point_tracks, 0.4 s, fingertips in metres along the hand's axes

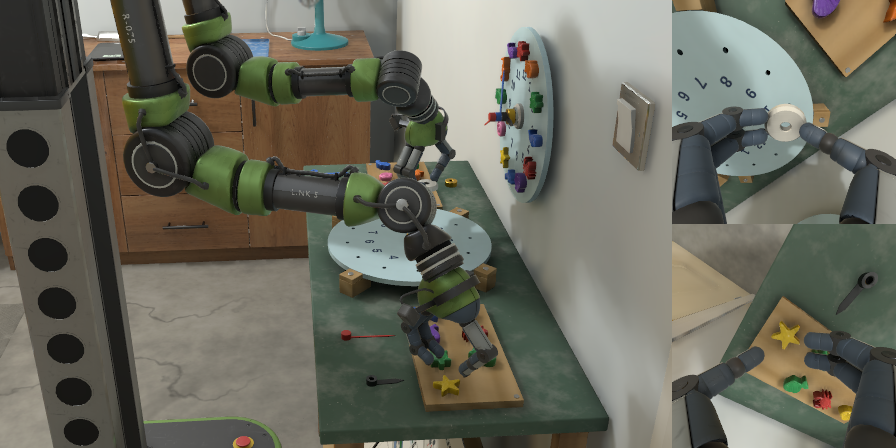R 156 199 1122, 6 92 40, -68 -25 69, 39, tips 0 -28 129, 12 27 130, -12 27 130. L 173 -74 1556, 4 91 42, 76 -30 58, 30, tips 0 24 128, 12 -24 131, -12 -24 130. Base. Camera 728, -1 -90 -44
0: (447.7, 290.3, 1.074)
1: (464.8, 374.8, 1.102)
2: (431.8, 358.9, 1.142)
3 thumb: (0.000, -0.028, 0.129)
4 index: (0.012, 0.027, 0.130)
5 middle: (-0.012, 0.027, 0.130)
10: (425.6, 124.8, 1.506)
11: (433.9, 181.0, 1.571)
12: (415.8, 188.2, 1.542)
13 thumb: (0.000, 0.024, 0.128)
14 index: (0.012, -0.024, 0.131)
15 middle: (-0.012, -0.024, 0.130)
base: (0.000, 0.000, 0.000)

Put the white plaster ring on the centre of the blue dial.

0: (447.7, 290.1, 1.074)
1: (464.8, 374.7, 1.102)
2: (431.8, 358.8, 1.142)
4 index: (0.012, 0.028, 0.130)
5 middle: (-0.012, 0.028, 0.130)
10: (405.7, 138.5, 1.429)
11: (413.2, 199.4, 1.486)
12: (396.3, 203.1, 1.472)
13 thumb: (0.000, 0.005, 0.118)
14 index: (0.012, -0.008, 0.123)
15 middle: (-0.012, -0.009, 0.124)
